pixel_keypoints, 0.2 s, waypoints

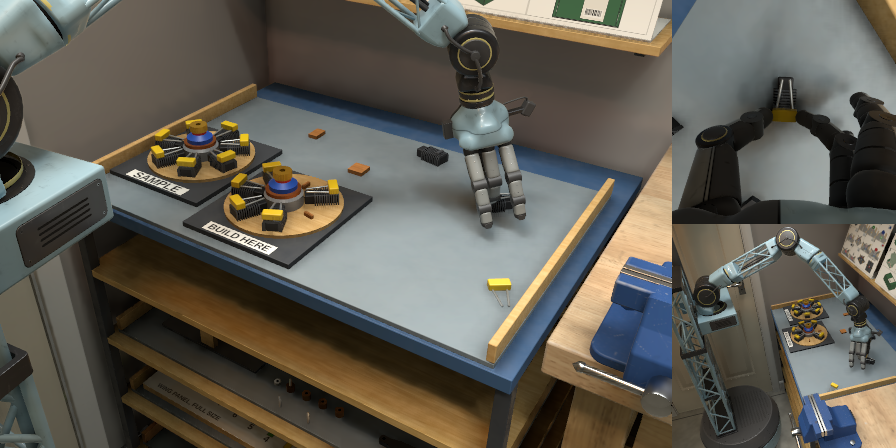R 277 -69 1330, 19 81 55, 15 53 -83, 30, tips 0 -27 176, 30 94 176, 0 26 178, -30 96 176. Camera 718, 0 -84 -54

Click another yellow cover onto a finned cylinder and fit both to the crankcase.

R642359501644437496649451505t500508498i500500500m500490497r500500500
